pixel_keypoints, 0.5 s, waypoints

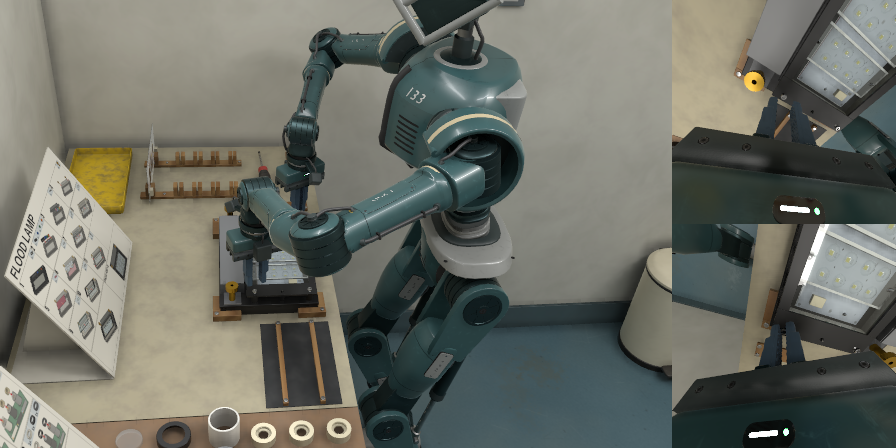R -91 -42 1839, -8 80 59, -79 32 -53, 8. L -166 110 1574, -8 81 58, 90 -20 40, 19. Base. Camera 1124, 7 -80 -59

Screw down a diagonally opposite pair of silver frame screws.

R464410500465471499458474501 L419527512 B500500500
